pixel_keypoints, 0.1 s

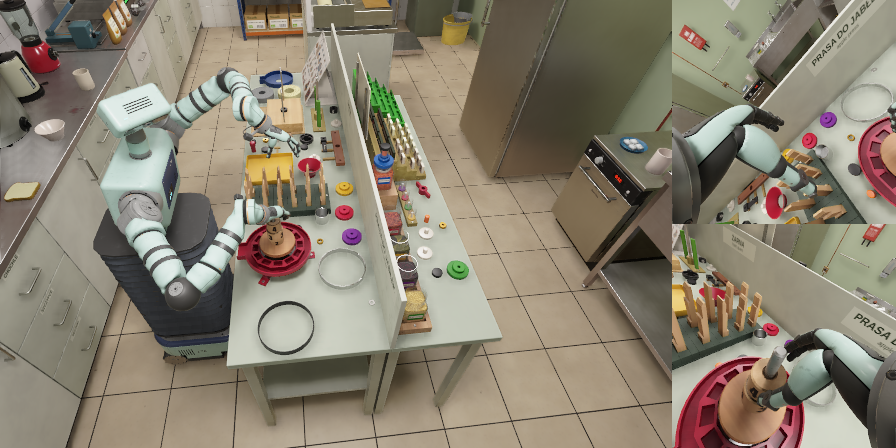R -217 -16 1346, -17 36 92, 90 -33 30, 61, tips 13 3 105, 18 76 106, 3 76 106. L -183 -238 1334, 0 67 74, -99 8 -7, 81, tips 13 10 103, 18 -89 104, 3 -90 105. Base. Camera 1221, 0 -67 -74

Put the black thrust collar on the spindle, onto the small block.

R439470462425498464450485467t500500500i500501500m500501500 L443351500 B500500500
